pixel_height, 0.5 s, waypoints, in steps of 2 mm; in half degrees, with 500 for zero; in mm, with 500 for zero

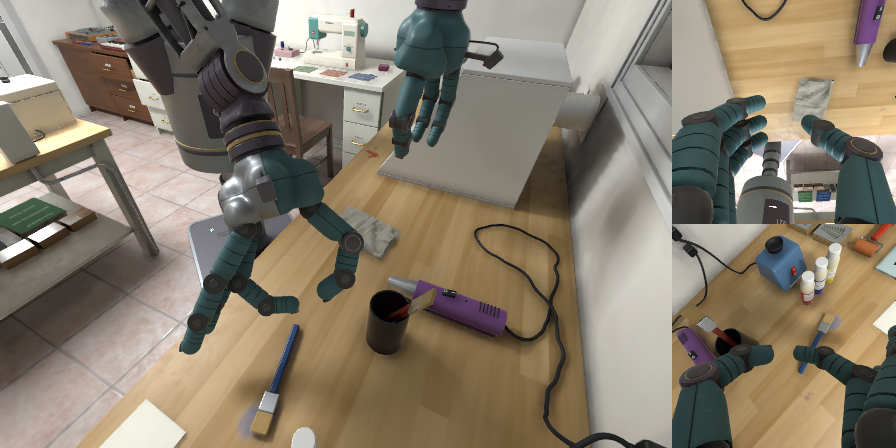R -36 403 287, 32 76 -57, -94 18 -30, 29, tips 0 -30 208, 37 164 206, 0 27 211, -37 164 206. L 165 297 643, -4 100 3, -53 0 -85, 60, tips 0 45 232, 37 -43 235, 0 -43 235, -37 -43 234. Camera 1384, 1 65 76, 100 -1 0

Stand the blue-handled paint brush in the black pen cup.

R276347468545543521500t500500500i500500500m500500500r500499500 L410136543500500500499t500500500i500500500m500500500r500500500
